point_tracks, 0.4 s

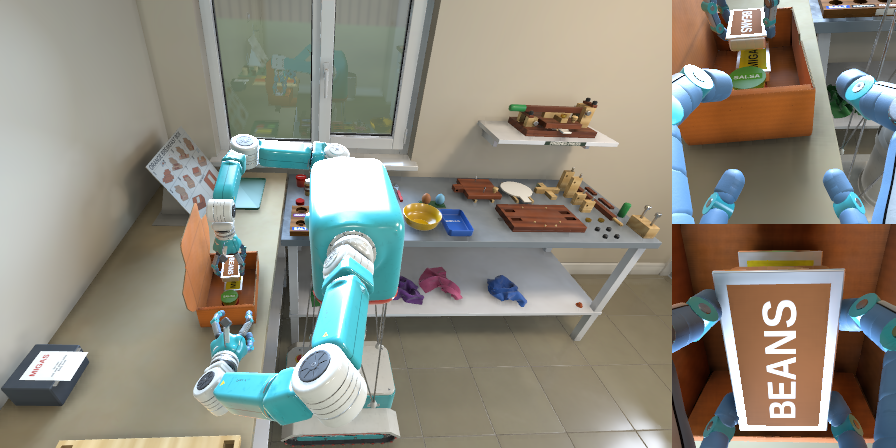R -339 135 1147, -4 81 58, -80 -37 46, 79, tips 0 -50 123, 42 0 123, 0 43 123, -46 0 123. L -258 261 913, -9 -35 93, 75 -63 -17, 80, tips 0 47 123, 46 0 123, 0 -46 123, -46 0 123. Base. Camera 877, 5 -81 -58
0: (224.8, 235.4, 1.077)
1: (240.4, 271.6, 1.124)
2: (219.9, 258.4, 1.170)
3: (0.000, -0.050, 0.123)
4: (0.042, 0.000, 0.123)
5: (0.000, 0.043, 0.123)
6: (-0.046, 0.000, 0.123)
10: (225.2, 357.6, 0.802)
11: (248.3, 313.1, 0.905)
12: (221.0, 335.8, 0.922)
13: (0.000, 0.047, 0.123)
14: (0.046, 0.000, 0.123)
15: (0.000, -0.046, 0.123)
16: (-0.046, 0.000, 0.123)
base: (0.000, 0.000, 0.000)

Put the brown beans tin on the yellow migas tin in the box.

0: (226.0, 243.4, 1.095)
1: (239.7, 277.7, 1.145)
2: (222.4, 266.3, 1.184)
3: (0.000, -0.043, 0.123)
4: (0.031, 0.001, 0.121)
5: (-0.003, 0.029, 0.121)
6: (-0.031, 0.001, 0.121)
10: (225.4, 357.5, 0.802)
11: (248.5, 313.0, 0.905)
12: (221.1, 335.8, 0.922)
13: (0.000, 0.046, 0.123)
15: (0.000, -0.047, 0.123)
